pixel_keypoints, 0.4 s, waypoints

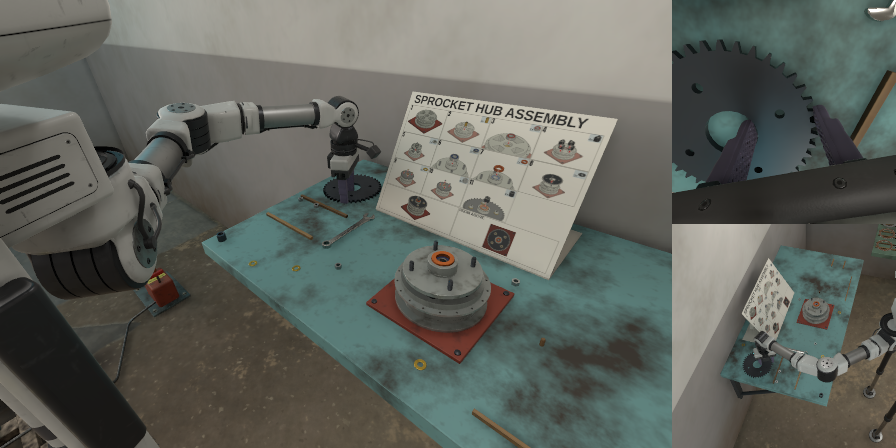R 32 -86 1007, 8 83 55, -29 55 -79, 56. Base. Camera 500, -9 -83 -55

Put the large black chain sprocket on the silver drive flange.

R503363435509422437503438442 B500500500
